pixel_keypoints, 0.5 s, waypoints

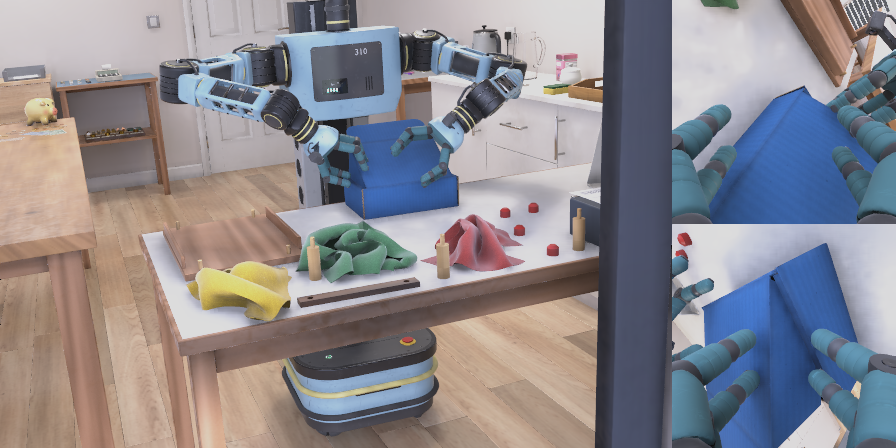R 41 -122 1787, 74 57 36, -68 60 42, 40, tips 19 -28 131, 19 28 131, -19 28 131, -19 -28 131. L 167 -132 1744, -75 66 -2, -65 -72 25, 79, tips 19 48 131, 19 -48 131, -19 -48 131, -19 49 131. Base. Camera 491, -7 -96 -28

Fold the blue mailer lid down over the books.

R463305513501363510484375514i500500500m500500500r500502500 L603373508548402509580450505t500500500i500500500m500500500r500500499 B500500500
